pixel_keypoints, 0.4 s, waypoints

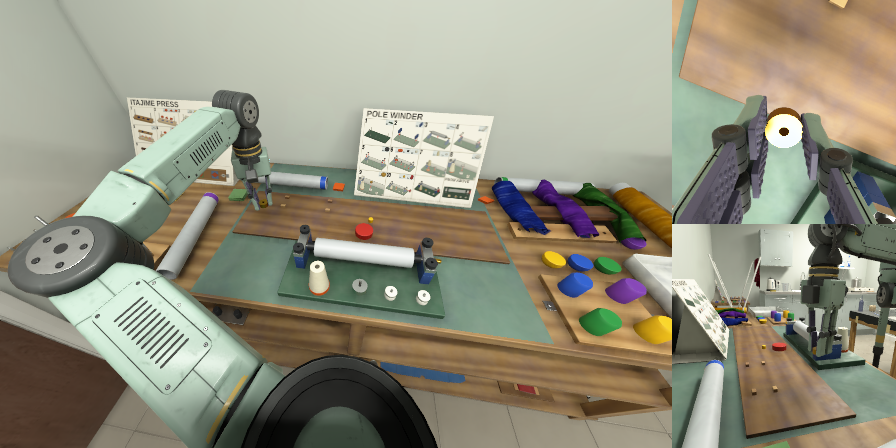R -212 -70 649, -1 70 71, 96 -18 19, 23. Base. Head 2 45. Camera 530, 0 -71 -71

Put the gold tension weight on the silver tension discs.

R458437337461497364468496354
